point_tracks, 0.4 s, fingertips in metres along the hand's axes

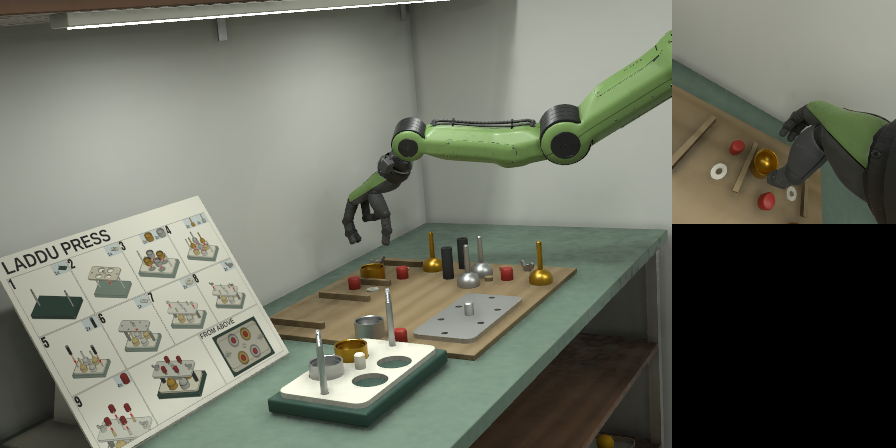R 68 27 1882, 10 97 21, -79 -5 61, 58, tips 15 10 125, 24 83 126, 6 84 126, -10 40 66. Base. Camera 521, -10 -97 -21
0: (363.4, 177.3, 1.858)
1: (385.1, 237.6, 1.859)
2: (353.0, 235.3, 1.906)
3 thumb: (0.015, 0.010, 0.125)
4 index: (0.024, 0.083, 0.126)
5 middle: (0.006, 0.084, 0.126)
6 ring: (-0.010, 0.040, 0.066)
base: (0.000, 0.000, 0.000)

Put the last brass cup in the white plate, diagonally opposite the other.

0: (363.6, 179.4, 1.859)
1: (385.4, 239.7, 1.860)
2: (353.0, 237.3, 1.907)
